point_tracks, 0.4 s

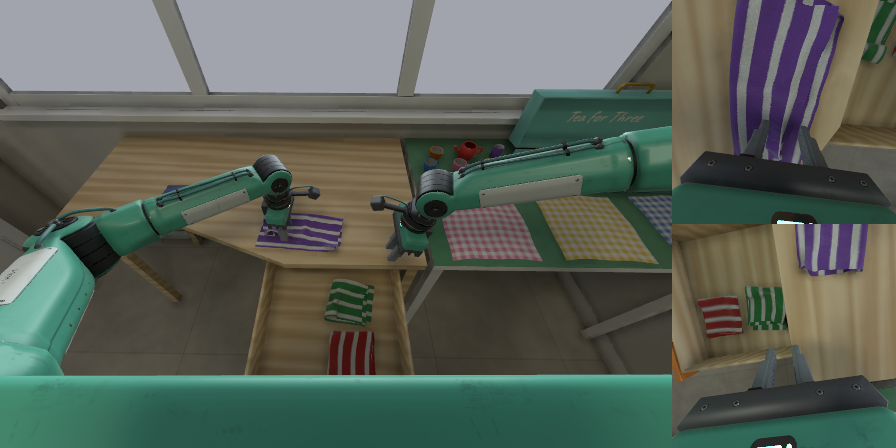R 138 67 661, -23 59 77, 0 -80 61, 23. L -144 16 773, 0 61 79, -10 79 -61, 43. Base. Head 0 52. Camera 1394, 0 -61 -79
0: (413.2, 221.2, 0.568)
1: (392.0, 257.9, 0.647)
2: (389.9, 242.8, 0.674)
10: (278.0, 200.4, 0.679)
11: (282.8, 237.6, 0.754)
12: (287.4, 220.2, 0.793)
base: (0.000, 0.000, 0.000)
head: (-0.002, 0.907)

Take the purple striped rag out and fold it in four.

0: (413.1, 221.2, 0.568)
1: (391.9, 257.9, 0.647)
2: (389.8, 242.8, 0.674)
10: (278.6, 201.0, 0.680)
11: (283.3, 238.1, 0.755)
12: (287.7, 220.6, 0.794)
